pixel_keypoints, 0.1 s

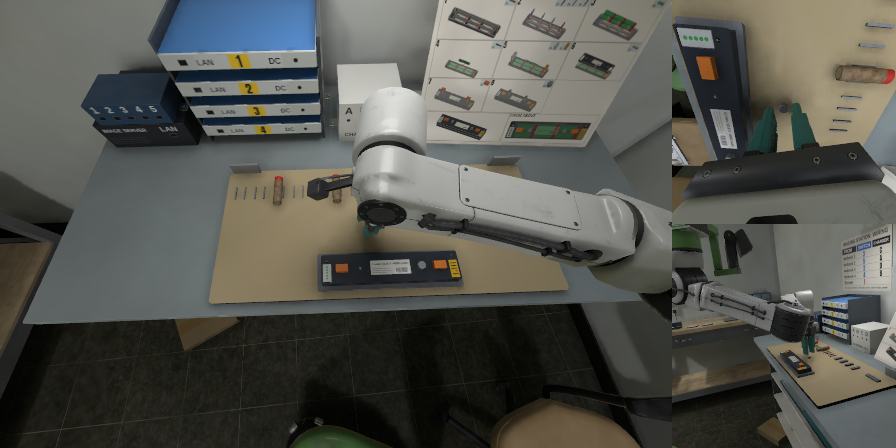R 61 -2 475, 0 43 90, -29 -87 41, 24. Base. Head 18 65. Camera 474, 0 -42 -91

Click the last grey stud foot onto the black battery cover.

R539453534 B500500500
